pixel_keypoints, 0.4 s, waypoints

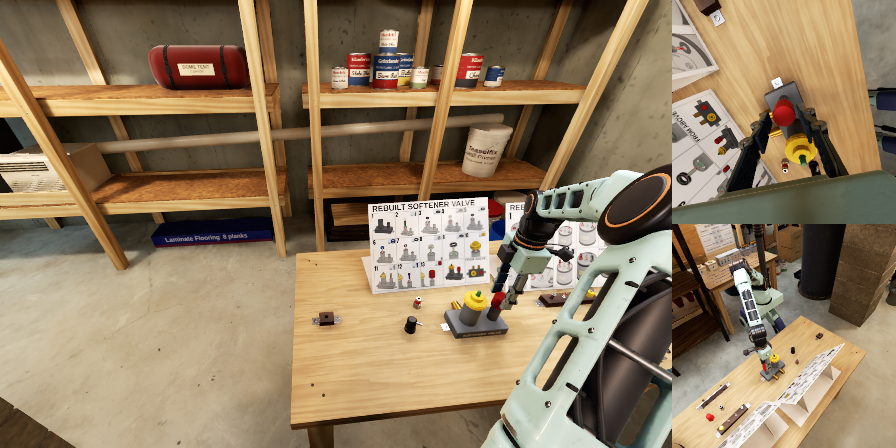R 458 195 733, 0 83 56, -6 56 -83, 47. Base. Camera 697, 0 -83 -56

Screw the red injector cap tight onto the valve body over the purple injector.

R681556497653594489678615507 B500500500
